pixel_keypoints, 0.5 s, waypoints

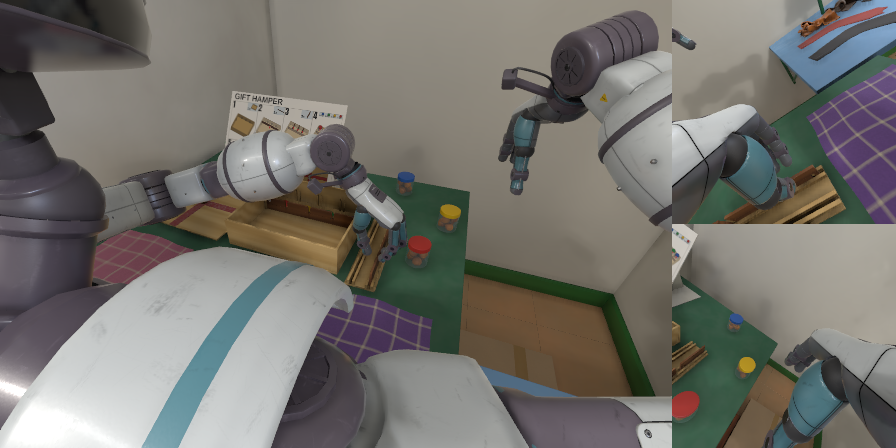R 352 -110 646, -2 80 59, 29 -56 77, 119, tips 21 -14 152, 30 130 154, 6 130 155. L 91 61 740, -2 80 60, -94 -23 27, 18, tips 21 -39 153, 30 -77 154, 6 -77 155. Base. Camera 1376, 1 -80 -60

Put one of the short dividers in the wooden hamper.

R697325500t500500500 L543492530532551526545556528t500500500i500499500m500500500 B500500500
